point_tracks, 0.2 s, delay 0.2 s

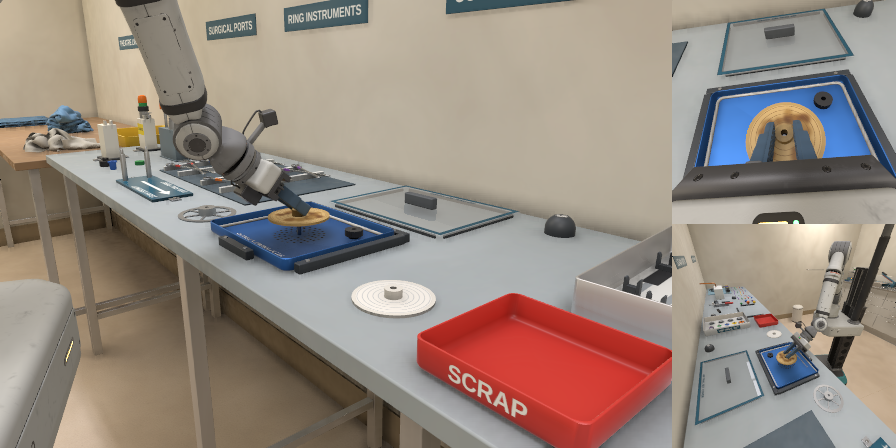R -68 -32 926, 64 49 60, 56 24 -79, 23. Camera 294, -1 -96 -29
0: (247.1, 167.6, 0.854)
1: (290.9, 202.4, 0.943)
2: (303.1, 207.5, 0.909)

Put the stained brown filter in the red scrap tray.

0: (259.3, 146.4, 0.794)
1: (309.9, 187.0, 0.873)
2: (319.6, 191.4, 0.842)
